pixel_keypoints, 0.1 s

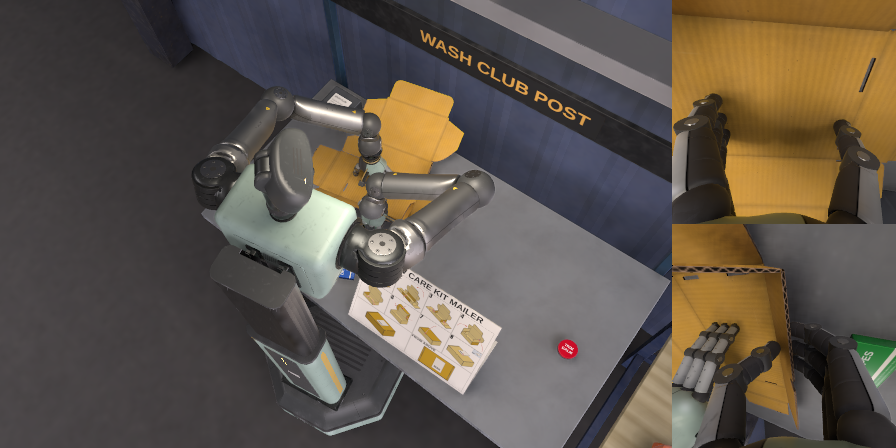R 138 -31 2028, 14 9 99, -43 90 -2, 8, tips 0 -13 145, 23 13 147, 0 13 147, -23 13 147. L 130 -151 2125, 11 43 90, -87 -39 29, 126, tips 0 70 146, 23 -76 146, 0 -75 146, -23 -74 147. Base. Camera 1864, -11 -44 -89

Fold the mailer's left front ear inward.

R538479501542481500540488501t500506500i500495500m500495500r500495500 L533408506518425505552446506t500500501i500502501m500500501r500495498 B500500500
